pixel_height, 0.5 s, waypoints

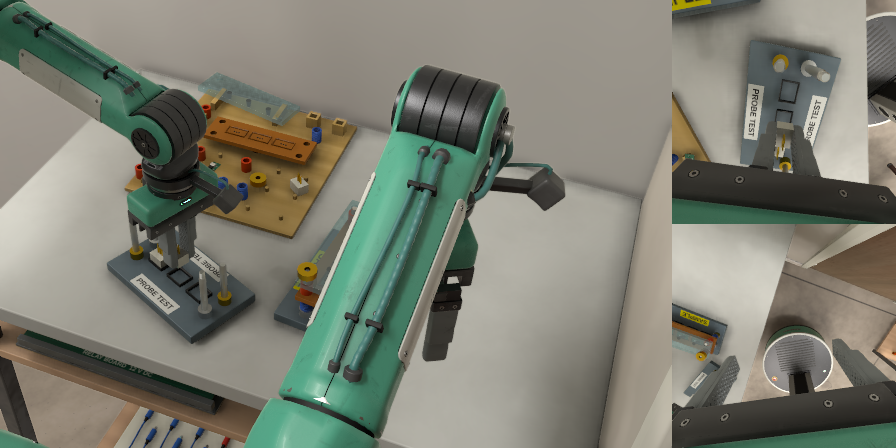R 108 617 565, 0 100 0, 15 0 -99, 110. L -172 848 847, -1 100 0, -70 -1 -72, 17. Base. Camera 917, 3 68 73, 100 -5 0

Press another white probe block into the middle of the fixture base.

R419298301500500500500 L179262048500500499483 B500500500
